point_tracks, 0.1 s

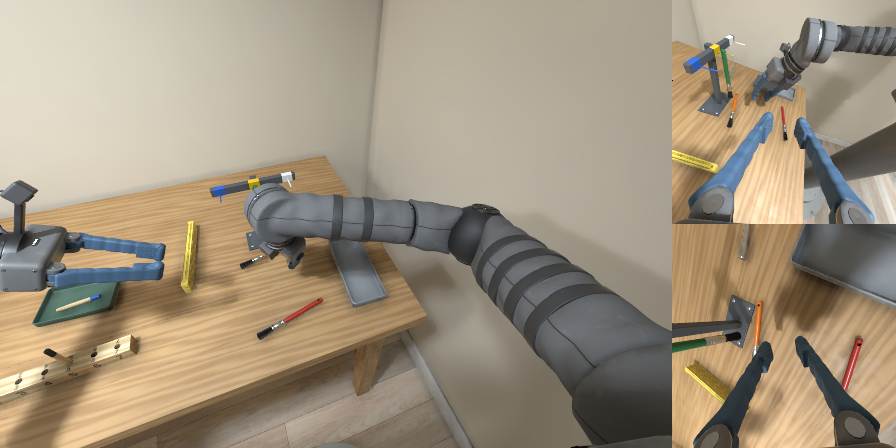R -122 78 688, -9 38 92, 77 61 -18, 36. L -304 62 468, 83 12 54, 41 52 -75, 34. Camera 1429, 0 -70 -71
0: (280.6, 238.4, 0.578)
1: (276.8, 247.4, 0.694)
2: (293.7, 262.0, 0.683)
10: (54.0, 256.0, 0.404)
11: (151.5, 270.5, 0.448)
12: (154.0, 250.3, 0.489)

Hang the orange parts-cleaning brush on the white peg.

0: (287.5, 235.9, 0.592)
1: (280.6, 250.2, 0.702)
2: (294.4, 266.9, 0.686)
10: (111.3, 252.0, 0.460)
11: (190.9, 270.1, 0.518)
12: (188.4, 253.9, 0.554)
